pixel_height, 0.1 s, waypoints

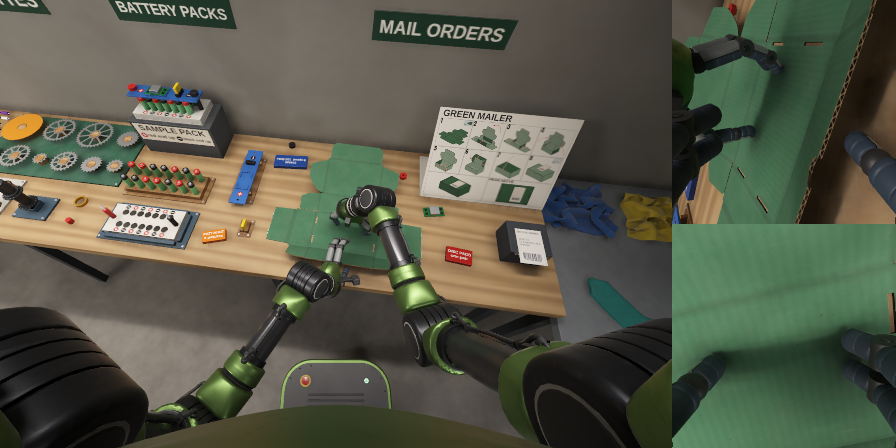R 52 858 483, 6 99 13, 96 -2 -29, 80, tips 0 -50 145, 12 47 147, -12 48 147. L 24 814 355, 36 51 78, 11 81 -58, 84, tips 0 51 145, 12 -50 147, -12 -50 147. Base. Head 0 60. Camera 878, 0 87 50, 100 0 0

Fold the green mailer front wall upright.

R350232008499500500496t500503501i500500500m500498501 L343255064500500500501t500500500i500500500m500500500 B500500500 E503499
